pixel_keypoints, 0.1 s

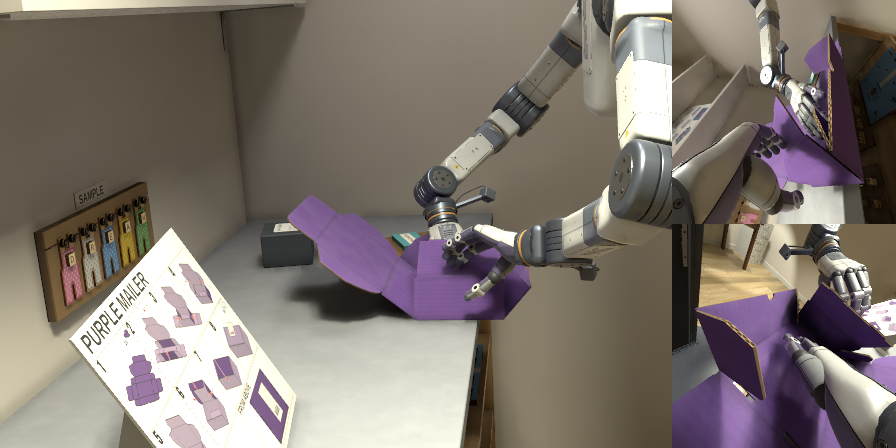R 248 134 1704, 14 97 19, 6 19 -98, 29, tips 55 104 74, 26 143 97, 5 153 102, -18 147 96, -40 123 85. L 220 92 1506, -67 64 39, 17 64 -75, 65, tips 15 -8 124, 20 -88 125, 4 -87 125, -13 -87 122, -28 -89 109. Base. Camera 1335, -8 -97 -23

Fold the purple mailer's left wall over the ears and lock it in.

R620516500624600498628608507t500500500i500500500m500488512r500500500l500499501 L683507482642606481621547483t500504500i503492500m500497500r500497500l501497499
